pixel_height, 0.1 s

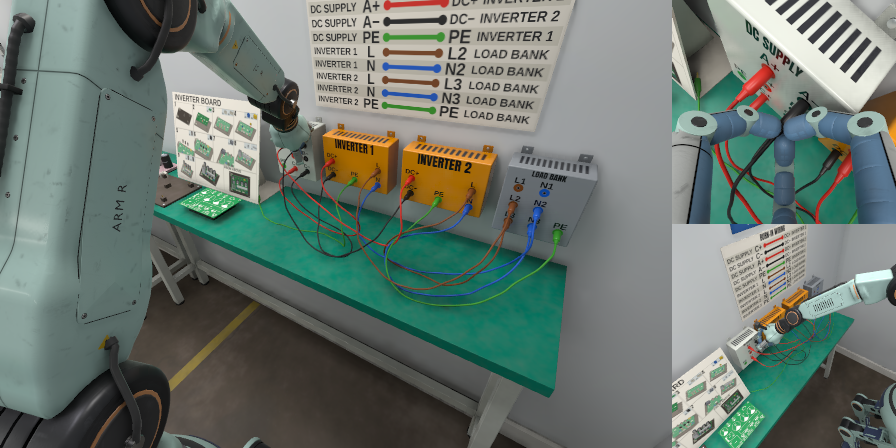R -122 322 802, 2 72 69, 95 19 -23, 5, tips 0 -12 132, 8 4 130, -9 6 132. Camera 519, -4 58 81, 100 6 0

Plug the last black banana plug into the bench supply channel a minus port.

R294147202500500500514t500495501i507504503m494503500
